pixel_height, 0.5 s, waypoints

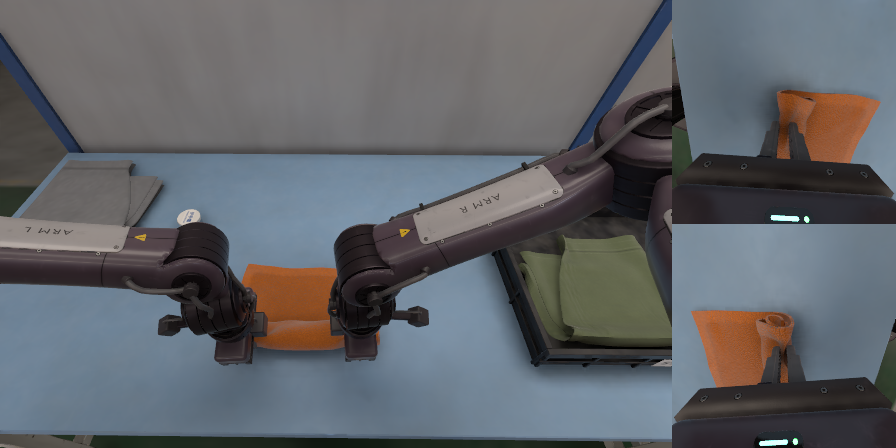R 35 599 247, -1 98 18, 5 18 -98, 8. L -157 598 241, 0 98 18, -5 -18 98, 14. Base. Head 0 49. Camera 647, 0 75 66, 100 0 0

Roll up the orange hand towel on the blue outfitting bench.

R354340061473500499499 L247345062473500499498 B500500500
